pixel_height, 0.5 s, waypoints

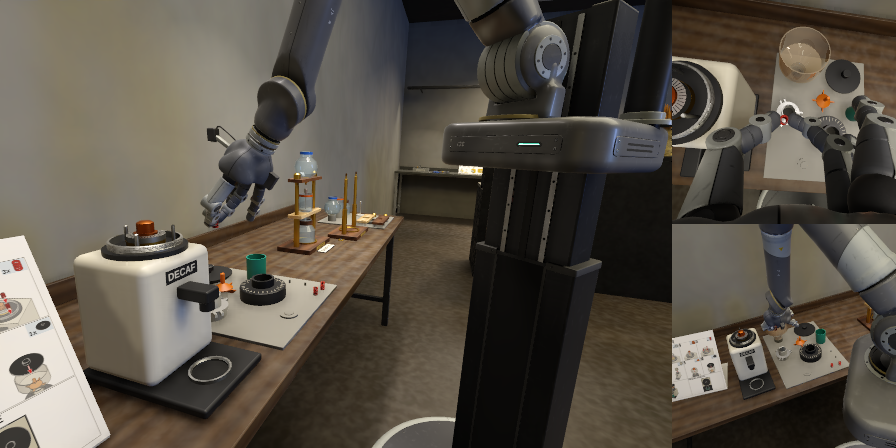R -242 142 699, -55 82 18, 27 -4 96, 7, tips 0 -16 175, 30 97 176, 0 14 178, -30 99 175. Base. Camera 388, 1 21 98, 100 -3 0

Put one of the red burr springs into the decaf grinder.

R137191306500490500493t500511495i500500500m500481492r500499501 B500500500
